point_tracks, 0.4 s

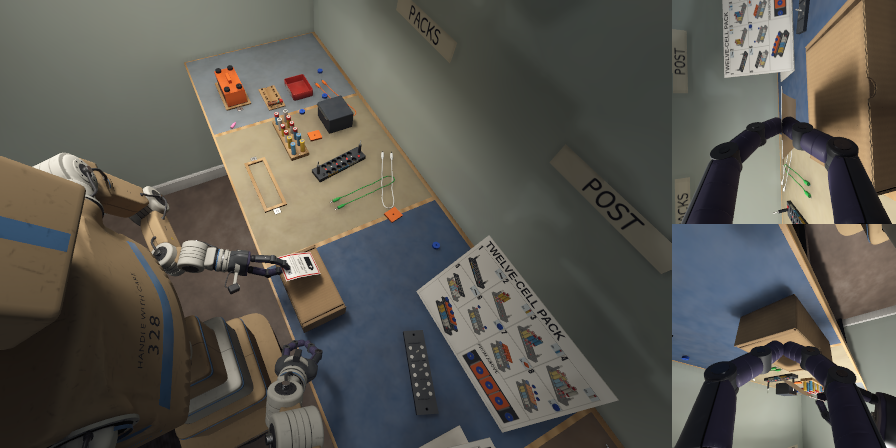R -80 303 842, 6 -11 99, -99 -13 4, 0, tips 0 -8 145, 0 6 146. L -141 122 917, 95 16 26, -31 59 75, 0, tips 0 4 145, 0 -7 146. Base. Camera 1869, 3 -50 -86
0: (294.6, 369.6, 0.723)
1: (307.0, 344.0, 0.842)
2: (299.1, 342.9, 0.842)
3: (0.000, -0.008, 0.145)
4: (0.000, 0.006, 0.146)
10: (238.6, 261.8, 0.885)
11: (282.8, 269.3, 0.924)
12: (284.2, 265.7, 0.909)
13: (0.000, 0.004, 0.145)
14: (0.000, -0.007, 0.146)
base: (0.000, 0.000, 0.000)

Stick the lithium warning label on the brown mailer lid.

0: (316.5, 325.6, 0.760)
1: (322.4, 307.8, 0.880)
2: (314.8, 307.5, 0.879)
3: (0.000, -0.006, 0.145)
4: (0.000, 0.001, 0.145)
10: (246.6, 275.4, 0.883)
11: (290.8, 281.5, 0.922)
12: (292.2, 278.0, 0.907)
13: (0.000, -0.010, 0.138)
14: (0.000, 0.016, 0.134)
